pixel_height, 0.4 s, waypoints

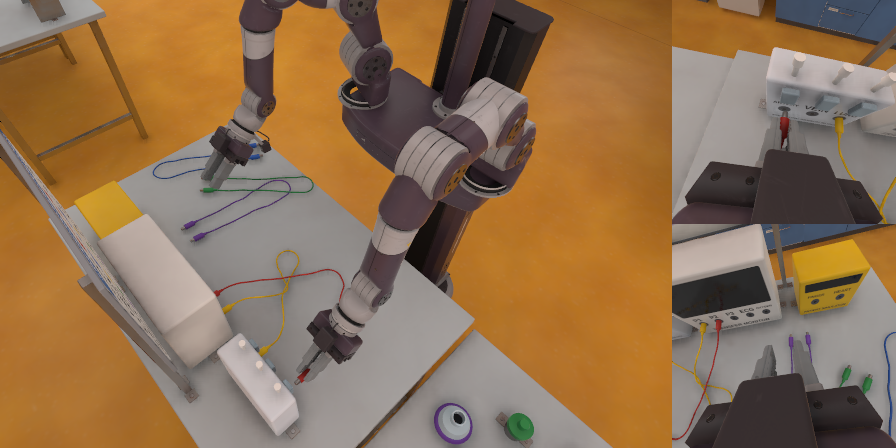R -290 779 707, -55 67 -51, -68 1 74, 28. L -38 856 265, -54 68 -50, -68 -1 74, 13. Base. Camera 966, 2 80 59, 100 -2 0

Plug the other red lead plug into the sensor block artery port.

R211178187 L304377076499500500488 B500500500
